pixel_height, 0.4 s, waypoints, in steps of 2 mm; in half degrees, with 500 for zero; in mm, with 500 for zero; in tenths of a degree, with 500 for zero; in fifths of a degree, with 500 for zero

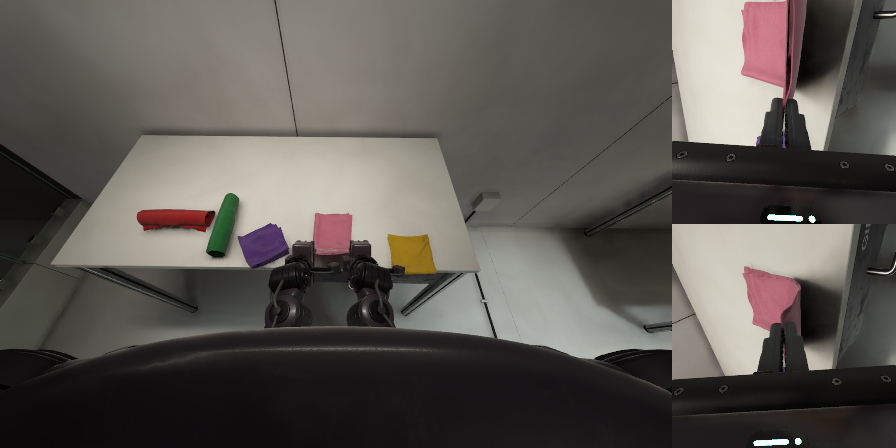R 50 630 291, -12 75 65, 0 66 -75, 3. L -70 632 290, 13 75 64, -1 65 -76, 3. Base. Head 0 58. Camera 1641, 0 85 53, 100 0 0

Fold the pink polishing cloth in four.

R352250509497500500501 L312250509500500500501 B500500500 E500495
